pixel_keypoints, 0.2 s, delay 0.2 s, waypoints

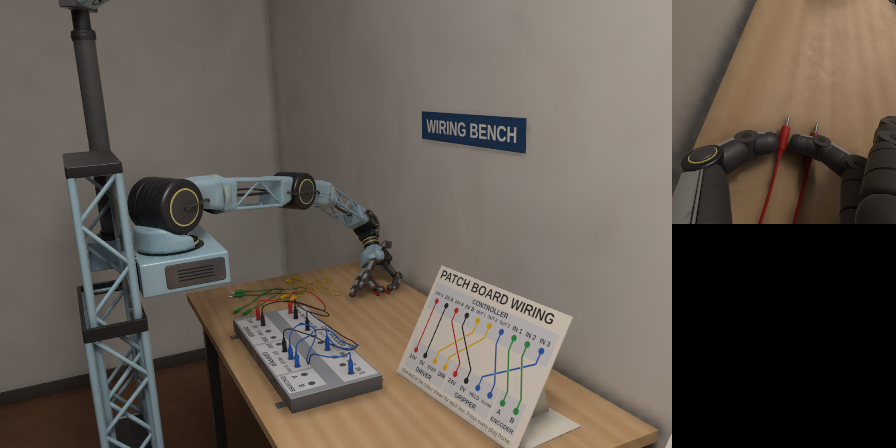R 180 236 2147, 26 86 -43, -87 2 -49, 13, tips 0 -19 157, 30 122 159, 0 17 159, -30 124 158. Base. Camera 765, -5 -97 -24

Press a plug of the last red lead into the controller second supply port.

R540554500551599499546599502t500512495i500489508m500482491r500488510 B500500500
